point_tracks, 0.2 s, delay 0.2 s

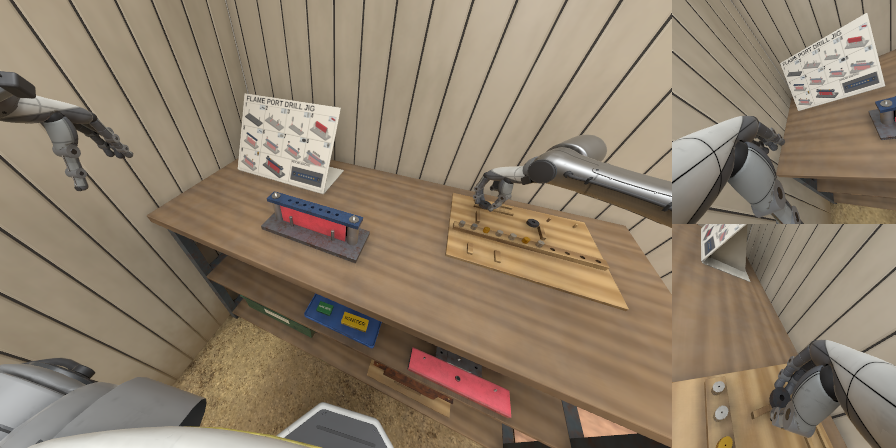R 462 -66 693, 1 72 70, -31 -66 68, 24, tips 15 28 134, 26 68 135, 7 68 135, -11 45 61. L -459 -115 445, 0 72 70, 12 69 -71, 104, tips 9 10 133, 25 -112 135, 6 -113 135, -11 -113 131. Base. Camera 510, 0 -72 -69
0: (504.4, 167.1, 0.609)
1: (489.9, 206.0, 0.678)
2: (479.0, 197.6, 0.708)
3: (0.015, 0.028, 0.134)
4: (0.026, 0.068, 0.135)
5: (0.007, 0.068, 0.135)
6: (-0.011, 0.045, 0.061)
10: (50.9, 98.5, 0.362)
11: (82.7, 182.7, 0.401)
12: (121.7, 150.9, 0.490)
13: (0.009, 0.010, 0.133)
14: (0.025, -0.112, 0.135)
15: (0.006, -0.113, 0.135)
16: (-0.011, -0.113, 0.131)
base: (0.000, 0.000, 0.000)

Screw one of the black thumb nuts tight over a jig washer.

0: (470.7, 160.5, 0.595)
1: (458.0, 199.4, 0.669)
2: (450.6, 194.0, 0.688)
3: (0.016, 0.039, 0.132)
4: (0.025, 0.062, 0.133)
5: (0.007, 0.063, 0.133)
6: (-0.011, 0.047, 0.060)
10: (50.8, 98.6, 0.362)
11: (82.6, 182.7, 0.402)
12: (121.6, 150.9, 0.490)
